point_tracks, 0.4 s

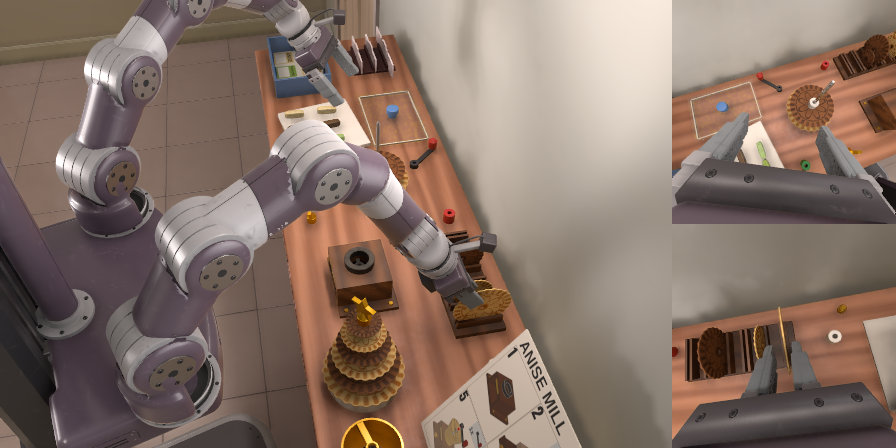R 240 125 1140, 55 50 67, 17 72 -68, 23. L 17 -302 1388, 59 63 50, -32 75 -58, 94. Base. Camera 1035, -3 -68 -73
0: (440.4, 262.2, 1.059)
1: (466.0, 283.6, 1.154)
2: (473.7, 302.9, 1.125)
10: (308.7, 40.9, 1.328)
11: (334.4, 100.5, 1.355)
12: (350.6, 67.6, 1.421)
base: (0.000, 0.000, 0.000)

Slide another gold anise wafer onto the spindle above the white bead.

0: (441.7, 263.2, 1.061)
1: (467.3, 284.3, 1.156)
2: (475.0, 303.6, 1.127)
10: (308.5, 40.8, 1.328)
11: (334.2, 100.5, 1.355)
12: (350.5, 67.5, 1.421)
